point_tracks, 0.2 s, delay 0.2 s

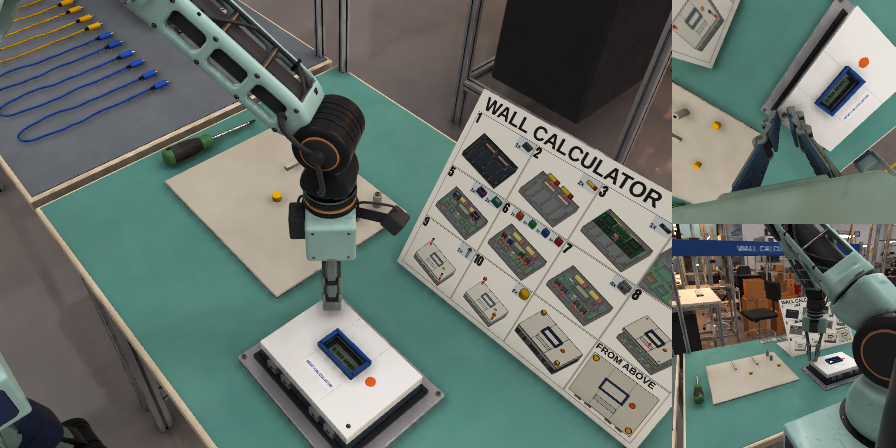R -6 95 893, 1 68 73, 2 73 -68, 16. Base. Camera 790, 0 -68 -73
0: (329.9, 233.3, 0.806)
1: (330.8, 280.5, 0.906)
2: (331.1, 301.3, 0.881)
base: (0.000, 0.000, 0.000)

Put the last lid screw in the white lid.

0: (332.2, 216.7, 0.797)
1: (332.0, 267.2, 0.896)
2: (333.9, 285.6, 0.874)
